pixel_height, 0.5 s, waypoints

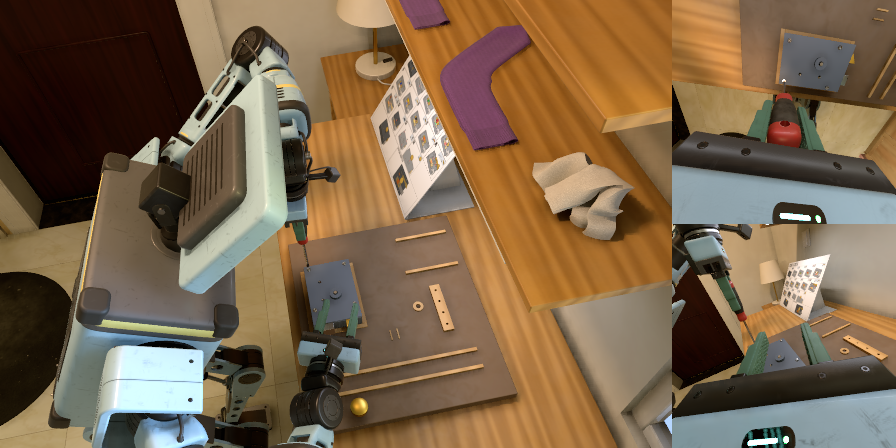R -59 947 550, 20 6 98, 98 0 -20, 46. L -144 927 742, 0 100 0, 9 0 -100, 33. Base. Camera 1152, -6 78 63, 100 7 0

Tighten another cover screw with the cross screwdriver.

R339308205500500499500 L300230214500502500487 B500500500
